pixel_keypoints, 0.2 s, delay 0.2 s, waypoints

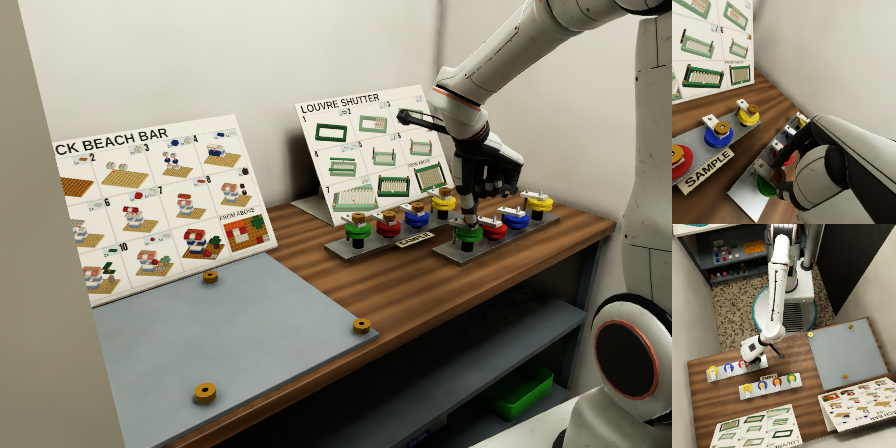R 274 -22 1047, 2 91 42, 66 -33 67, 4, tips 9 47 177, 34 83 179, 10 63 99, -14 59 88, -31 58 80. Base. Camera 1330, -1 -91 -41

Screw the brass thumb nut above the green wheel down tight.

R640396500632484502636479498t516508497i490492496m500500499r500500499l500500500 B500500500
